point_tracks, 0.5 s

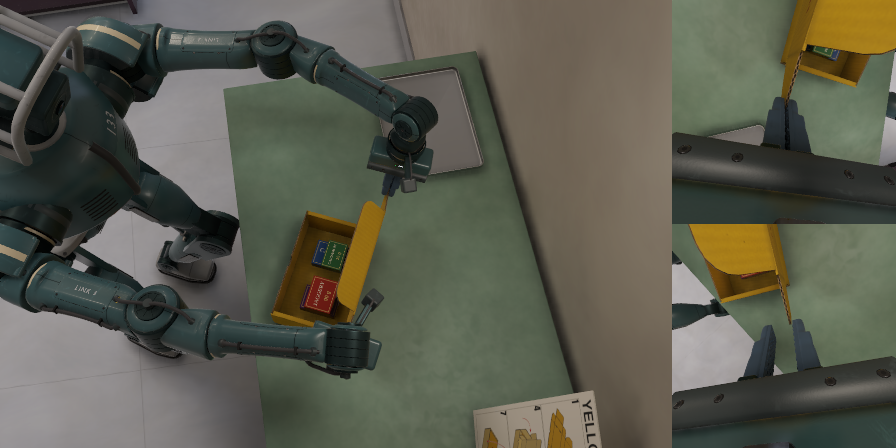R 9 207 1197, -3 14 99, 95 32 -1, 21. L 103 -69 1346, -15 52 84, -97 -25 -2, 2. Base. Camera 2215, -2 -37 -93
0: (343.7, 344.6, 1.079)
1: (329.2, 338.6, 1.198)
2: (351.7, 346.2, 1.197)
10: (402.2, 150.0, 1.245)
11: (382.6, 186.1, 1.346)
12: (393.5, 188.9, 1.346)
base: (0.000, 0.000, 0.000)

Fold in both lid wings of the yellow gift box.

0: (343.1, 344.7, 1.091)
1: (328.0, 339.2, 1.211)
2: (357.5, 348.6, 1.208)
10: (402.1, 150.1, 1.245)
11: (383.0, 186.2, 1.346)
12: (393.0, 188.7, 1.346)
